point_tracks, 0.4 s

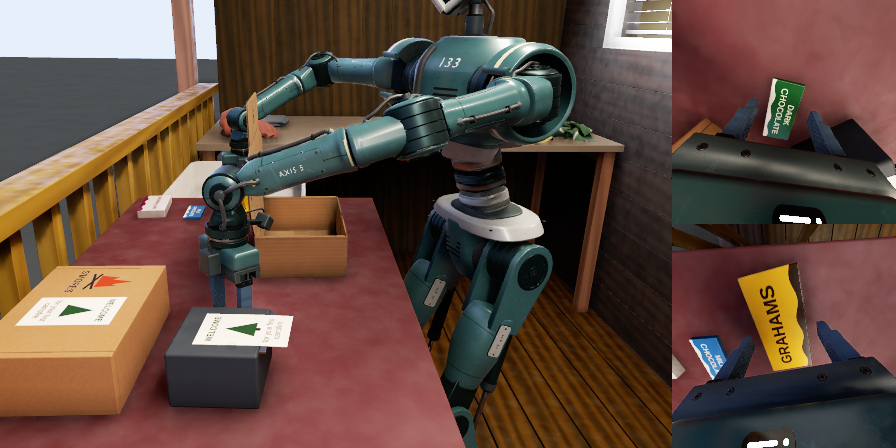R -255 -80 1553, -2 95 32, 97 -5 22, 87. L -173 142 927, -2 94 34, 66 27 -70, 69. Base. Camera 476, 1 -94 -33
0: (241.7, 151.6, 1.514)
1: (223.5, 195.1, 1.541)
2: (262.5, 193.5, 1.565)
10: (227.3, 241.1, 0.886)
11: (245.0, 319.0, 0.895)
12: (216.7, 298.7, 0.958)
base: (0.000, 0.000, 0.000)

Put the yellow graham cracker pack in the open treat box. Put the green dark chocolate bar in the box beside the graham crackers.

0: (241.9, 159.5, 1.522)
1: (224.3, 202.7, 1.549)
2: (262.1, 200.9, 1.572)
10: (227.4, 252.3, 0.893)
11: (244.3, 329.1, 0.903)
12: (217.2, 308.9, 0.964)
